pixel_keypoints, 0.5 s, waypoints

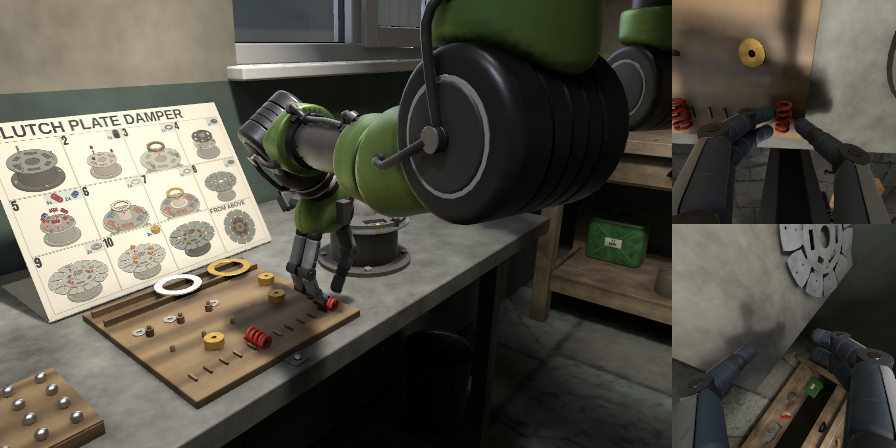R 283 -150 1053, -15 56 81, -21 -82 53, 60, tips 0 -39 145, 12 38 146, -12 38 146. L -14 88 722, 1 95 32, 70 -23 67, 22, tips 0 20 146, 12 -19 146, -12 -19 147. Base. Camera 347, -1 -95 -32

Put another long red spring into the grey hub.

R659325500643414498628367501t500500499i500500500m500500500 L489484507502597509479613505t500499500i500501500m500500500 B500500500
